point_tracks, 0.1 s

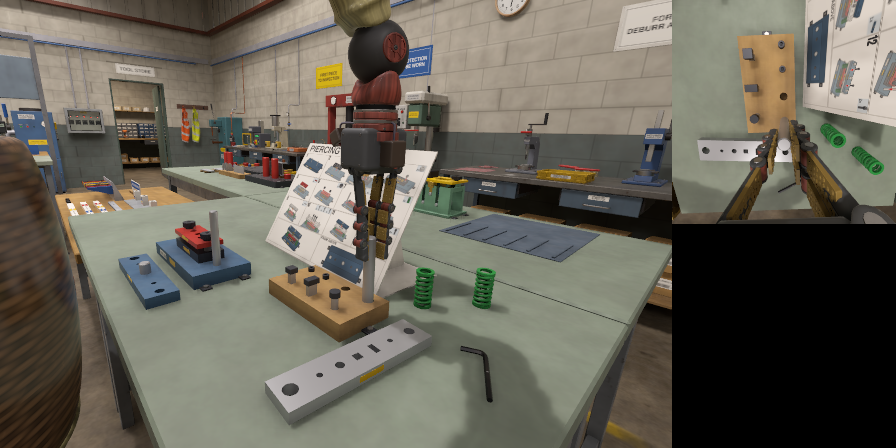R 53 35 533, -2 96 27, 75 -16 64, 18. Base. Camera 1178, 2 -96 -26
0: (371.9, 168.7, 0.501)
1: (359.9, 247.7, 0.521)
2: (376.4, 242.8, 0.545)
base: (0.000, 0.000, 0.000)

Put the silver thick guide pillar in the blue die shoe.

0: (371.9, 153.6, 0.497)
1: (361.8, 233.3, 0.519)
2: (374.7, 229.9, 0.538)
